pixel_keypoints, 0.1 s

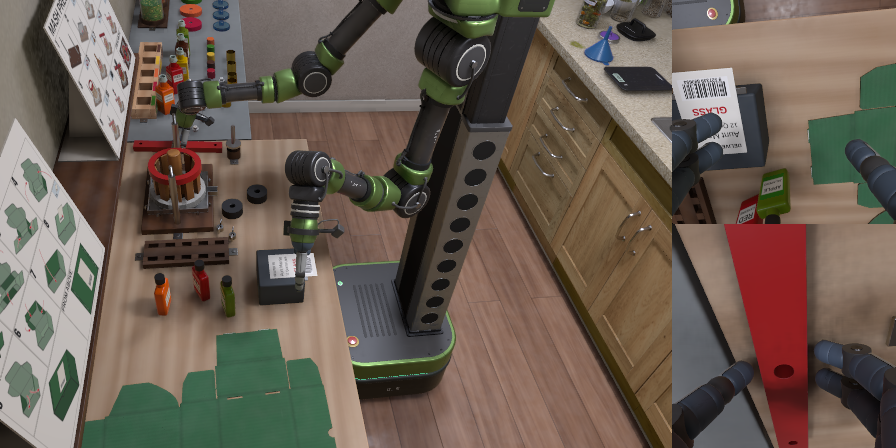R -490 -251 1849, -36 69 63, 9 70 -71, 44, tips 0 -31 145, 12 30 147, -12 30 147. L -78 95 1324, -9 71 69, -2 69 -72, 90, tips 0 54 146, 12 -53 147, -12 -52 146. Base. Camera 1170, 9 -71 -69

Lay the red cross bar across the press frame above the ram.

R351334502344370503342391500t500500500i500500500m500500500 L467505500463592498466533502t500500500i500500500m500499500 B500500500
